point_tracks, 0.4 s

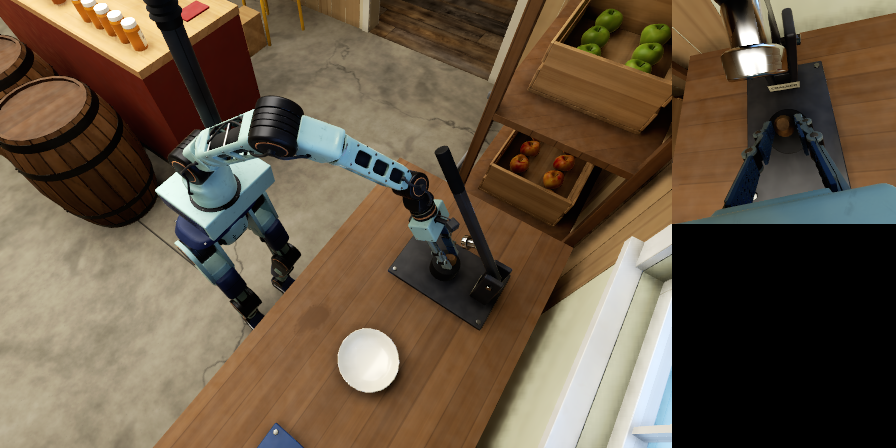R 313 89 1044, 50 65 57, -50 75 -43, 37. Camera 1047, -3 -51 -86
0: (432.4, 227.2, 0.976)
1: (451.2, 246.9, 1.057)
2: (443.6, 263.3, 1.032)

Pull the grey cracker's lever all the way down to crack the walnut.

0: (432.4, 227.1, 0.976)
1: (452.2, 244.8, 1.060)
2: (442.6, 265.4, 1.029)
